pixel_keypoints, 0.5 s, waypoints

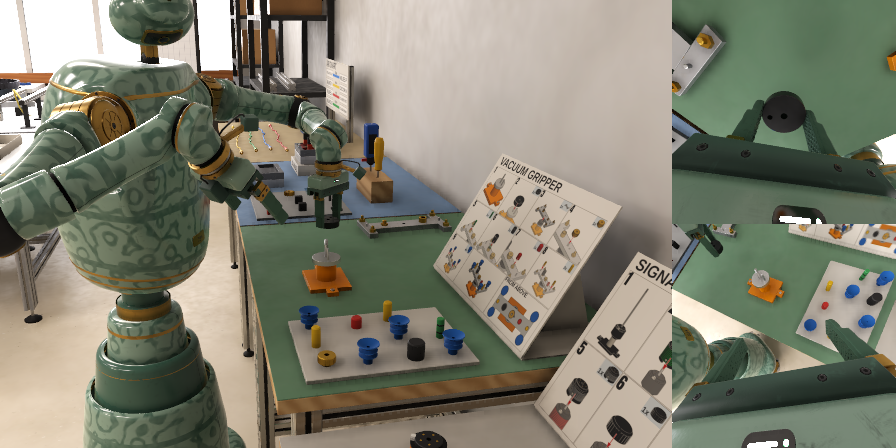R -137 -26 1073, 42 57 71, 75 21 -62, 110. L -19 -10 1578, -1 95 32, -62 25 -75, 55. Base. Camera 555, 0 -95 -32

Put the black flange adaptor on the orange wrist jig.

R382410500 L495419451481492467507491436 B500500500
